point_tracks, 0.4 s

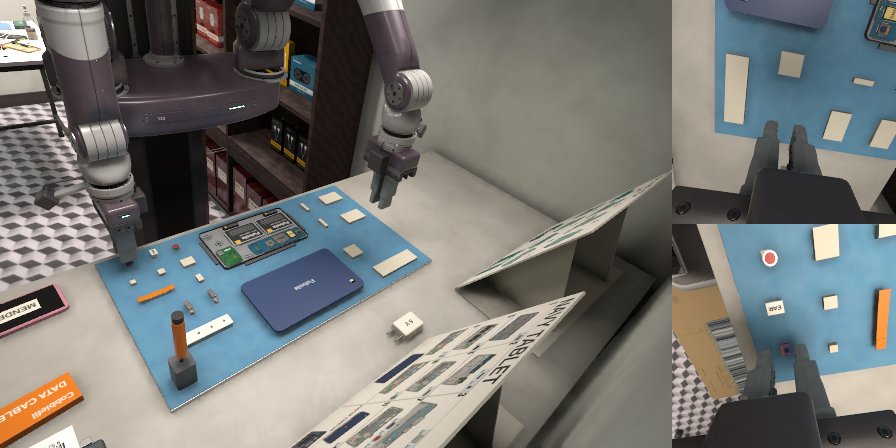R -379 46 730, -14 78 61, 64 54 -55, 22. L 91 -51 823, -14 78 60, -63 -54 55, 14. Base. Camera 578, 14 -79 -60
0: (111.5, 193.6, 0.658)
1: (120.3, 242.2, 0.742)
2: (128.4, 255.5, 0.719)
10: (393.3, 144.8, 0.750)
11: (374.0, 193.9, 0.832)
12: (385.8, 202.4, 0.813)
base: (0.000, 0.000, 0.000)

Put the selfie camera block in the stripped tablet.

0: (112.7, 193.6, 0.657)
1: (121.4, 242.1, 0.742)
2: (129.6, 255.5, 0.719)
10: (393.1, 144.9, 0.750)
11: (374.0, 194.0, 0.832)
12: (385.7, 202.5, 0.813)
